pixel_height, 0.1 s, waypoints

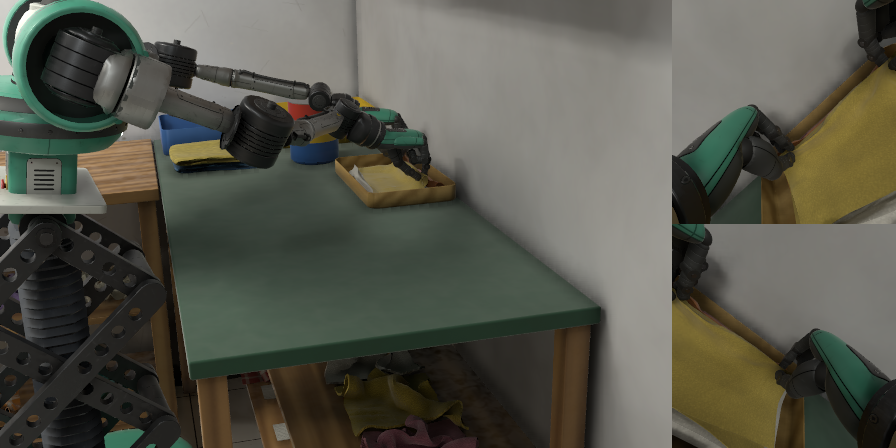R 155 485 1793, 36 92 14, 87 -39 30, 0, tips 16 43 122, 16 58 123, 7 45 63, -10 43 56, -22 42 51. L 125 484 1981, 40 91 6, -91 40 -1, 3, tips 15 -32 123, 21 -47 124, 4 -53 124, -13 -50 122, -29 -52 110. Base. Camera 533, -1 31 95, 100 4 0

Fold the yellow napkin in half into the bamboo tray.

R417173049500500501500t499500500i500498500m500500500r500500501l500500500 L398151052500500500520t500506501i500482501m500487501r500482501l500484500 B500500500
